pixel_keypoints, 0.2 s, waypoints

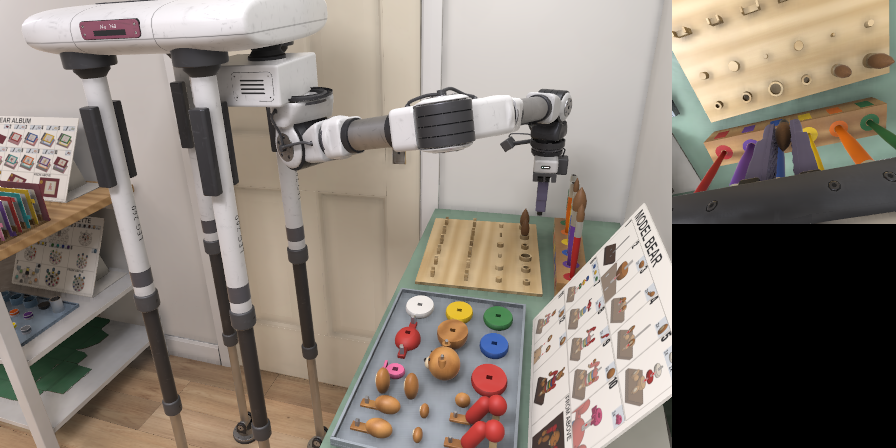R 465 -45 1173, 7 91 42, 35 -41 84, 15. Base. Camera 615, -6 -91 -41

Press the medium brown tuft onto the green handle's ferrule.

R722345543716422546716418534 B499500500
